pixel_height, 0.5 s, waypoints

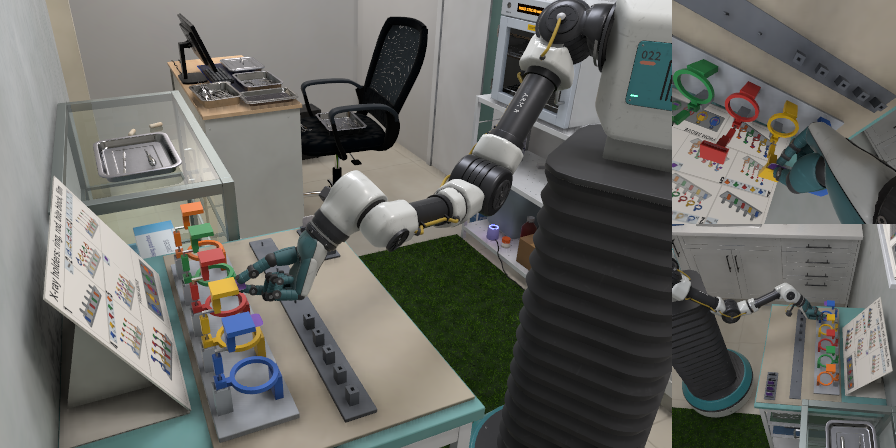R -149 513 749, -97 11 -23, 14 98 -12, 0, tips 16 40 125, 17 56 126, 7 45 63, -10 43 56, -22 41 51. Base. Camera 686, 0 48 88, 100 1 0

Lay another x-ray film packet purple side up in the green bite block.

R245282173500500500506t500492500i499506500m500499509r500497508l501498507 B500500500
